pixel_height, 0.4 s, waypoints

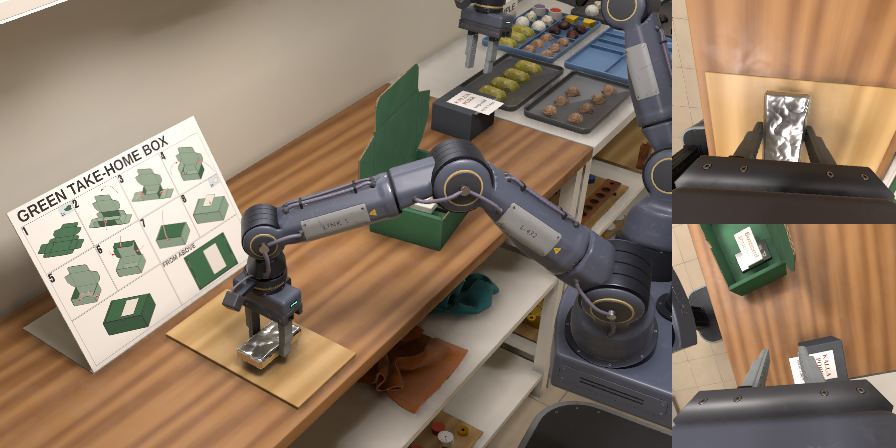R 313 847 1877, -10 98 -18, -70 6 72, 41. L -118 1026 1164, 0 100 0, -80 0 60, 56. Base. Camera 1065, 0 56 83, 100 1 0

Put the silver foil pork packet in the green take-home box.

R478064218 L299299079500542500498 B500500500
